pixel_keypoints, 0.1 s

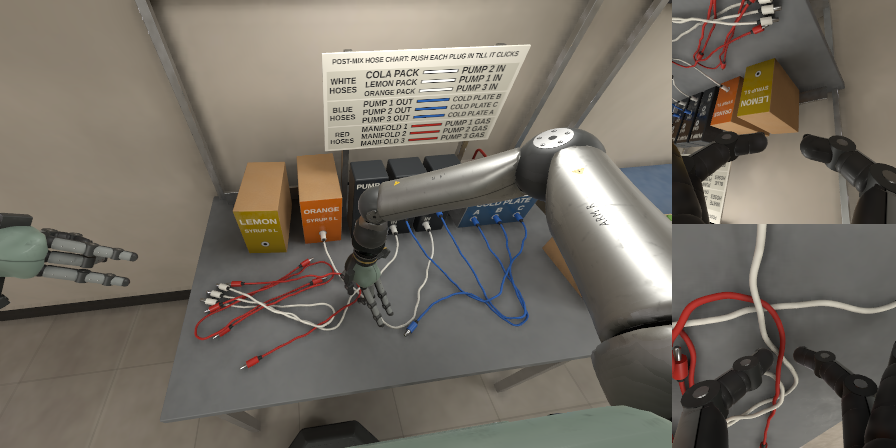R 55 194 751, -9 77 64, 69 51 -51, 17, tips 0 -19 145, 23 98 133, 0 16 147, -23 103 129. L -442 43 506, 31 5 95, -88 -34 31, 25, tips 0 22 129, 23 -101 130, 0 -21 130, -23 -101 131. Base. Camera 739, 0 -67 -74

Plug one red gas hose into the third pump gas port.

R527564516514599517526614512t500500500i500505495m500501500r500500500 L168537500256528498269539502t500500500i500499499m500500500r500497497 B500500500
